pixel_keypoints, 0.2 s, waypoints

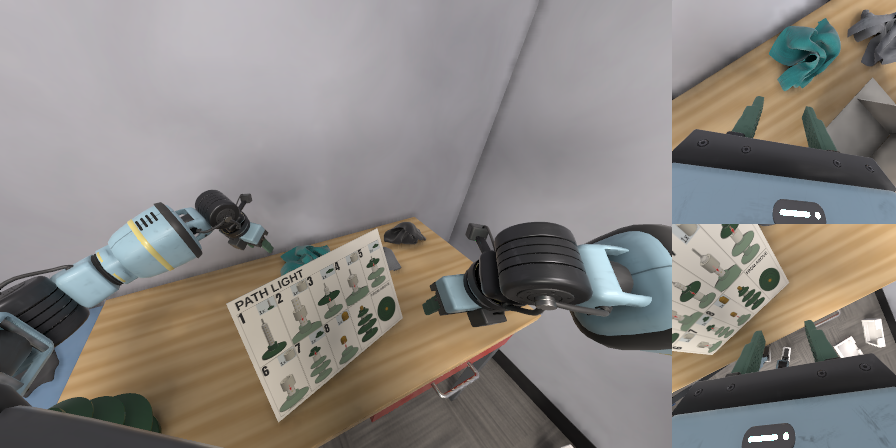R 204 153 417, -5 52 85, 99 -8 11, 56. L -230 67 683, 17 48 86, 93 21 -31, 55. Base. Head 9 35. Camera 1451, 0 -81 -58

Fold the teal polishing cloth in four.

R647593501 L411514564440542556421533555 B500500500 E499500
